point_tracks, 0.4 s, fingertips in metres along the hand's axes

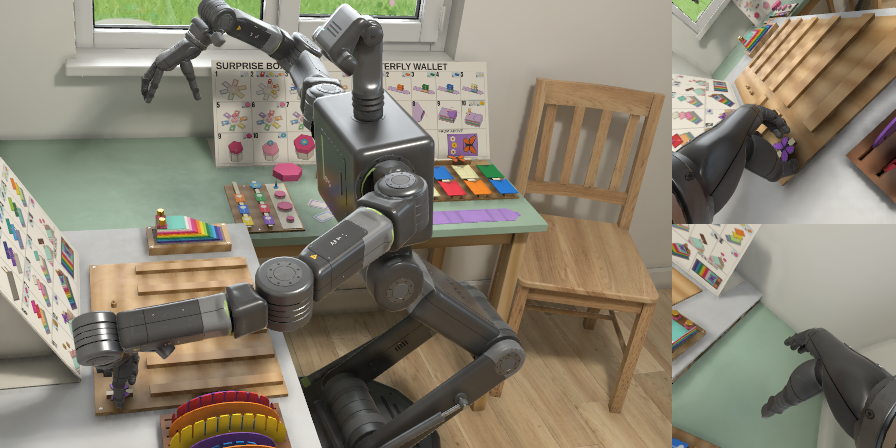R -389 -304 2054, -10 86 50, -94 8 -33, 96, tips 15 -12 123, 21 106 124, 4 106 125, -13 107 122, -28 104 102. L -373 290 1511, -10 85 51, 1 51 -86, 43, tips 15 -18 124, 24 -76 125, 6 -76 125, -10 -40 66, -21 -39 59. Base. Camera 1060, 10 -86 -50
0: (172.0, 47.1, 1.994)
1: (195.9, 94.6, 2.073)
2: (147.2, 96.4, 2.035)
3 thumb: (0.015, -0.012, 0.123)
4 index: (0.021, 0.106, 0.124)
5 middle: (0.004, 0.106, 0.125)
6 ring: (-0.013, 0.107, 0.122)
7 little: (-0.028, 0.104, 0.102)
10: (120.8, 334.1, 1.450)
11: (119.0, 400.4, 1.484)
12: (126.1, 376.1, 1.538)
13 thumb: (0.015, -0.018, 0.124)
14 index: (0.024, -0.076, 0.125)
15 middle: (0.006, -0.076, 0.125)
16 ring: (-0.010, -0.040, 0.066)
17 little: (-0.021, -0.039, 0.059)
base: (0.000, 0.000, 0.000)

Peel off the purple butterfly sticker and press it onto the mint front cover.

0: (172.0, 47.1, 1.994)
1: (195.9, 94.7, 2.073)
2: (147.1, 96.4, 2.035)
10: (120.7, 334.0, 1.450)
11: (119.5, 398.5, 1.488)
12: (125.6, 377.7, 1.534)
13 thumb: (0.015, -0.023, 0.124)
14 index: (0.023, -0.073, 0.125)
15 middle: (0.006, -0.071, 0.125)
